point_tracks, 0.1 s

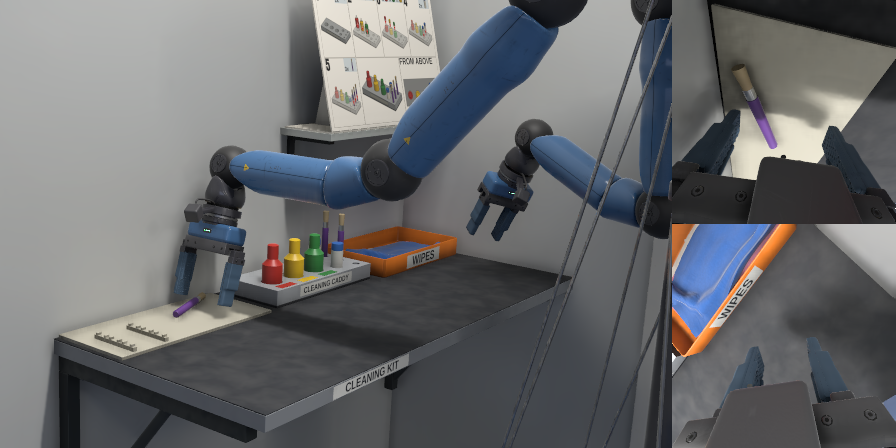R 309 13 2033, -37 82 44, 91 22 36, 50. L -228 119 1691, -21 98 -3, 81 16 -57, 93. Base. Camera 517, 5 -98 -21
0: (509.9, 180.7, 1.979)
1: (469.4, 225.5, 2.020)
2: (498.2, 232.7, 2.045)
10: (217.6, 224.3, 1.695)
11: (227.0, 298.8, 1.659)
12: (179.1, 285.9, 1.723)
base: (0.000, 0.000, 0.000)

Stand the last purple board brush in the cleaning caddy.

10: (218.2, 224.9, 1.696)
11: (227.5, 299.5, 1.660)
12: (179.5, 286.4, 1.725)
